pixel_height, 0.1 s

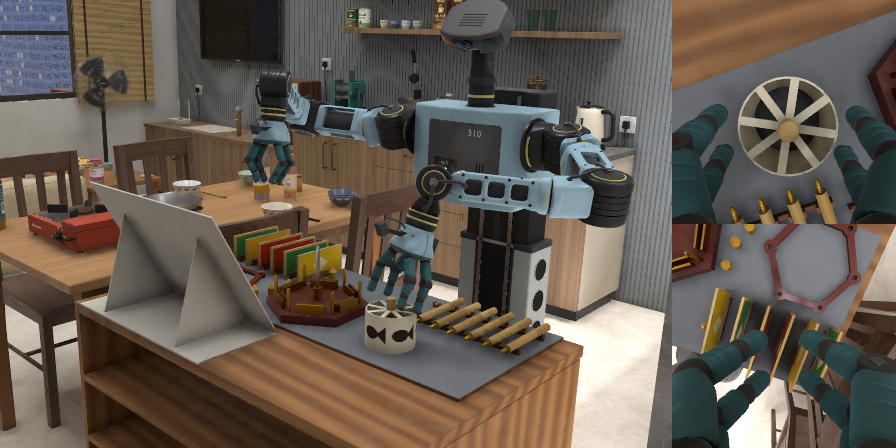R -156 351 1759, -7 98 -16, -92 0 40, 24, tips 19 -20 131, 19 20 131, -19 20 131, -19 -20 131. L 119 484 1324, -31 94 -16, -45 0 89, 91, tips 18 56 133, 19 -52 134, -19 -51 134, -19 52 134. Base. Camera 590, 0 25 97, 100 -2 0

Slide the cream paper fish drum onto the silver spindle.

R267176239500500500501t500499500i500501500m500501500r500500500 L395294106500500500514t500505498i500491497m500491497r500509497 B500500500
